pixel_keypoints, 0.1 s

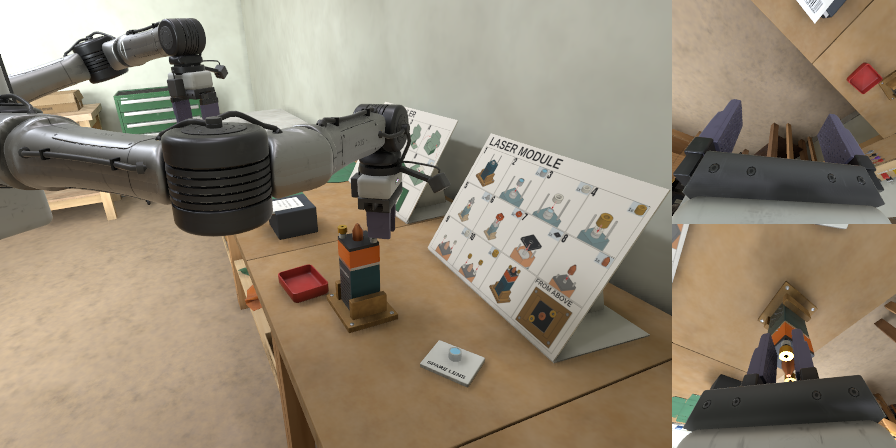R 79 6 756, 6 91 40, -35 40 -85, 22. L -314 -236 988, 6 91 40, 77 21 -60, 94. Base. Camera 495, -6 -91 -40

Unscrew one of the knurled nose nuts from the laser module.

R541406492550500485533512501 B500500500
